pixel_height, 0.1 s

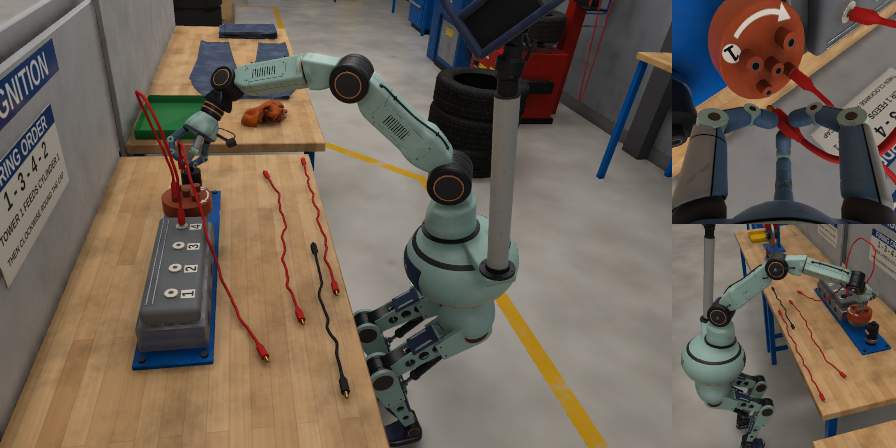R -378 635 1253, -44 72 -53, -47 -69 -55, 16, tips 0 -16 130, 14 6 132, -15 8 131. Base. Camera 834, 3 54 84, 100 -6 0

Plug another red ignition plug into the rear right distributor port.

R175167191499500501485t500500501i487499492m512496492 B500500500
